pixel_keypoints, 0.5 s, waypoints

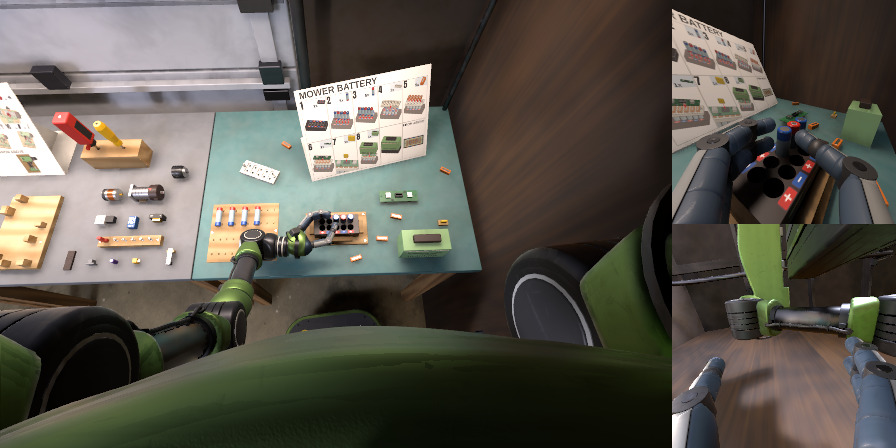R 229 248 459, 3 -25 -97, 9 97 -24, 126, tips 0 -75 146, 12 74 147, -12 74 147. L -19 -9 922, 80 -56 23, 60 75 -29, 21, tips 0 21 145, 12 -18 146, -12 -17 146. Base. Head -7 68. Camera 1794, 0 -37 -93

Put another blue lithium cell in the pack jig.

R617718500640668500661826500t500500500i500500500m500500500 L457530492496504491486486494t500501500i500498500m500497500 E500500
